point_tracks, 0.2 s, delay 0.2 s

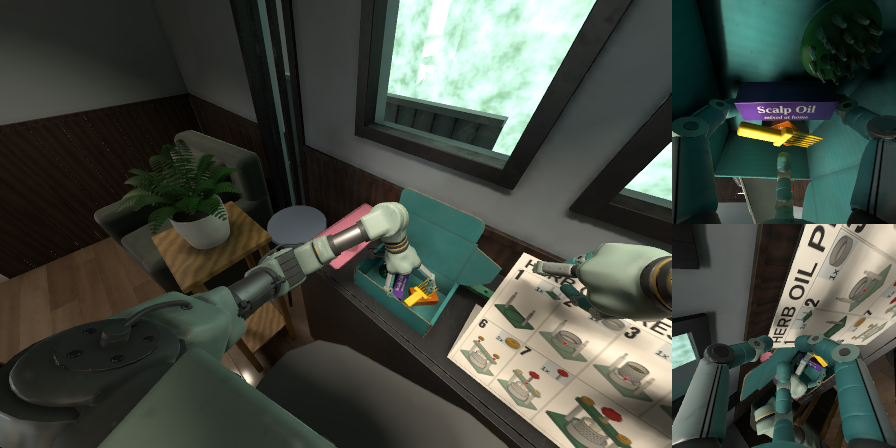R 380 86 374, 21 15 96, -69 72 4, 30, tips 0 -23 147, 20 11 146, -20 11 146. L 213 179 643, 37 81 46, 2 -50 86, 99, tips 0 65 146, 49 -31 147, -43 -25 146. Base. Head 27 42. Camera 608, 0 -74 -68
0: (641.9, 281.4, 0.259)
1: (573.0, 263.7, 0.373)
2: (551.4, 285.0, 0.375)
3: (0.000, -0.023, 0.147)
4: (0.020, 0.011, 0.146)
5: (-0.020, 0.011, 0.146)
10: (399.1, 254.3, 0.588)
11: (404.0, 271.0, 0.694)
12: (415.0, 302.2, 0.591)
13: (0.000, 0.065, 0.146)
14: (0.049, -0.031, 0.147)
15: (-0.043, -0.025, 0.146)
base: (0.000, 0.000, 0.000)
head: (0.478, 0.739)

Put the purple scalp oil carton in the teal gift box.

0: (641.7, 281.3, 0.258)
1: (573.0, 263.7, 0.373)
2: (551.3, 285.0, 0.375)
3: (0.000, -0.023, 0.146)
4: (0.020, 0.012, 0.146)
10: (400.7, 251.8, 0.578)
11: (404.9, 267.5, 0.691)
12: (417.6, 302.7, 0.576)
13: (0.000, 0.072, 0.146)
14: (0.058, -0.035, 0.147)
15: (-0.053, -0.031, 0.146)
